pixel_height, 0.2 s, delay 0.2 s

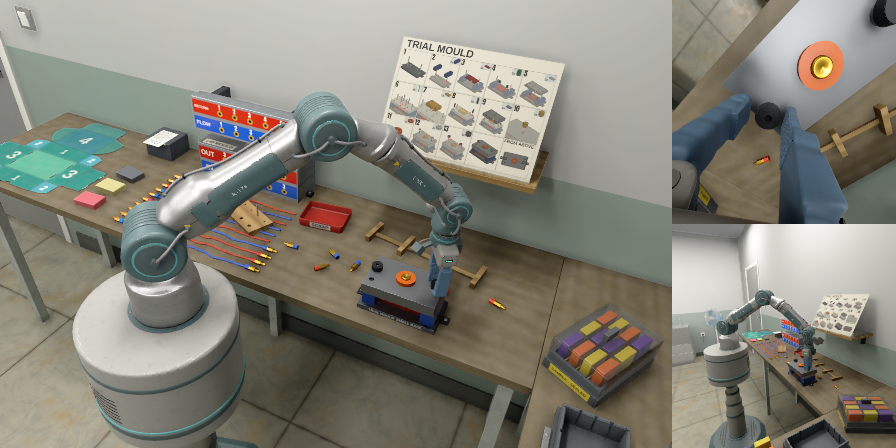R 274 938 1027, -2 100 9, -10 -9 99, 41. Camera 1059, 1 60 80, 100 -2 0

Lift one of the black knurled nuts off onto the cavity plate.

R440279121500610499500
